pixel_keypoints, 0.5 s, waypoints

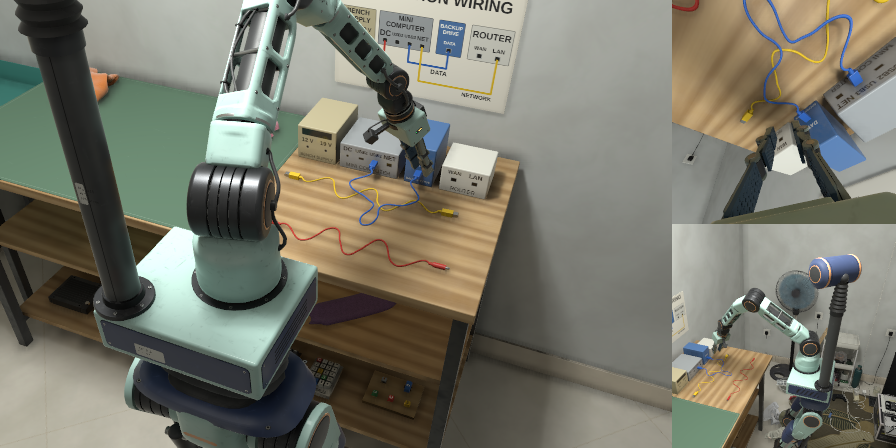R 200 -142 1483, 34 54 77, -60 -51 62, 29. Base. Camera 917, 2 -78 -62

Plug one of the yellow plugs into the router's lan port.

R577368500598434484592417489 B500500500
